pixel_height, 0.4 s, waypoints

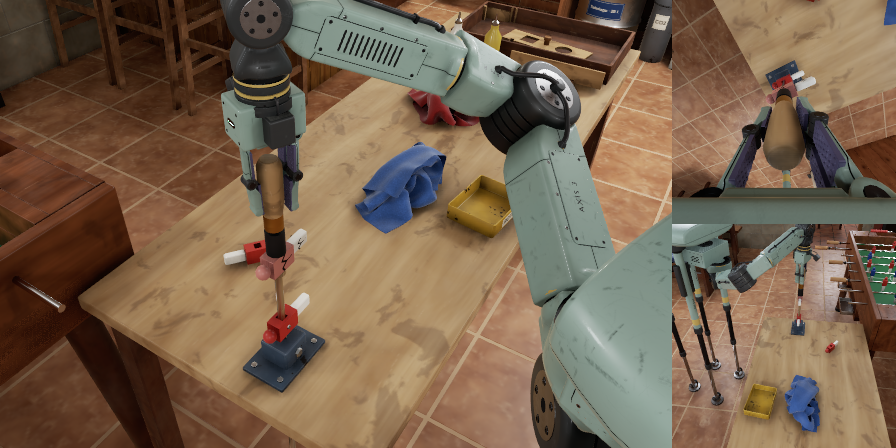R -83 477 628, 0 100 0, 85 0 53, 30. Base. Camera 806, 0 64 77, 100 0 0

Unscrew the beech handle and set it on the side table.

R270195329500398500470 B499500500
